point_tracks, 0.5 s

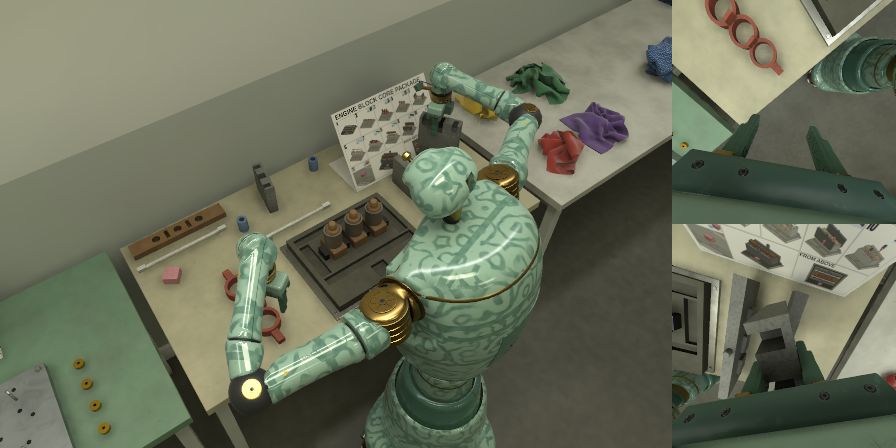R 342 -326 1817, 4 66 75, 44 -69 58, 34. L -165 195 1313, 4 65 76, 95 22 -23, 66. Base. Camera 2221, -4 -65 -76
0: (439.2, 97.9, 1.726)
1: (432.9, 131.9, 1.801)
2: (438.2, 122.6, 1.832)
10: (261.2, 274.2, 1.222)
11: (284.2, 306.8, 1.303)
12: (252.1, 298.0, 1.323)
base: (0.000, 0.000, 0.000)

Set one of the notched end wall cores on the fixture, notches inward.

0: (414.3, 107.9, 1.648)
1: (413.3, 142.5, 1.723)
2: (410.7, 134.3, 1.752)
10: (261.2, 274.4, 1.221)
11: (284.1, 307.0, 1.303)
12: (252.1, 298.1, 1.323)
